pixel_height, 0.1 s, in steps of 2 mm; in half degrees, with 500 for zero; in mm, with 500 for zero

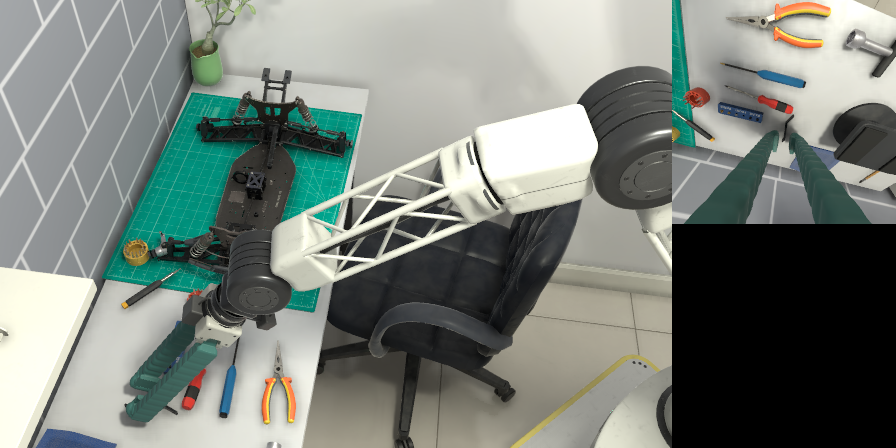R -322 1155 587, -55 84 -3, 5 0 -100, 26. Camera 1958, 1 76 65, 100 -1 0

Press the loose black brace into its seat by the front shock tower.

R145395396500500500500
